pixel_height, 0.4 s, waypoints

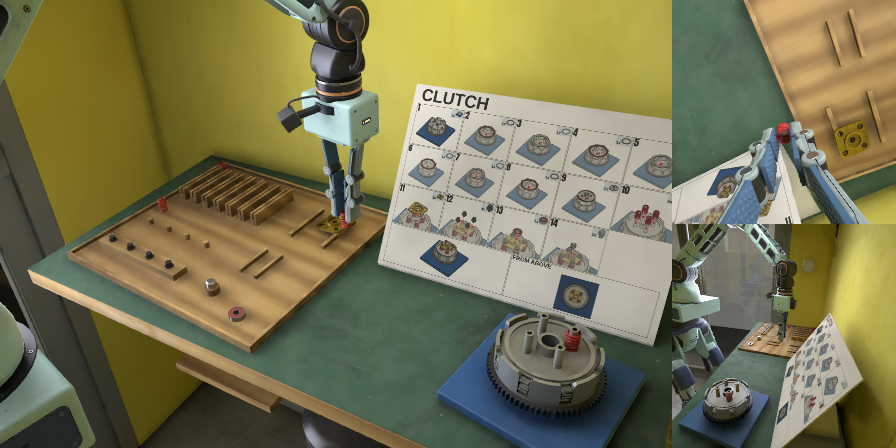R -12 479 789, 0 100 1, -73 0 68, 16. Base. Camera 610, -3 54 84, 100 6 0

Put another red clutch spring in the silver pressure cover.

R420225169499534500494 B500500500
